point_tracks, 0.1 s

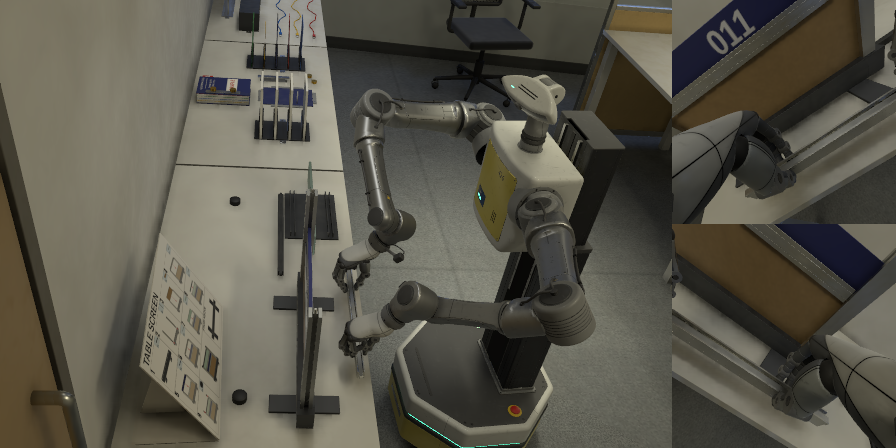R 41 173 1844, -9 80 59, -99 -3 -11, 13, tips 16 36 134, 25 65 136, 7 65 135, -11 46 60. L 56 318 1661, -10 76 64, 99 3 11, 13, tips 16 -36 134, 26 -64 135, 7 -65 135, -11 -47 60. Base. Camera 1317, 9 -79 -61
0: (354.1, 251.5, 1.774)
1: (355.4, 285.1, 1.846)
2: (343.8, 284.9, 1.842)
3: (0.016, 0.036, 0.134)
4: (0.025, 0.065, 0.136)
5: (0.007, 0.065, 0.135)
6: (-0.011, 0.046, 0.060)
10: (363.2, 317.5, 1.584)
11: (363.6, 349.4, 1.663)
12: (350.7, 349.3, 1.659)
13: (0.016, -0.036, 0.134)
14: (0.026, -0.064, 0.135)
15: (0.007, -0.065, 0.135)
16: (-0.011, -0.047, 0.060)
base: (0.000, 0.000, 0.000)

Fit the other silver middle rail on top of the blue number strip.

0: (355.9, 237.8, 1.737)
1: (354.9, 272.6, 1.809)
2: (347.6, 272.4, 1.807)
3: (0.017, 0.057, 0.126)
4: (0.024, 0.056, 0.133)
5: (0.006, 0.056, 0.132)
10: (365.6, 303.2, 1.549)
11: (363.4, 336.5, 1.627)
12: (355.4, 336.5, 1.625)
13: (0.017, -0.055, 0.127)
14: (0.024, -0.054, 0.131)
15: (0.006, -0.056, 0.131)
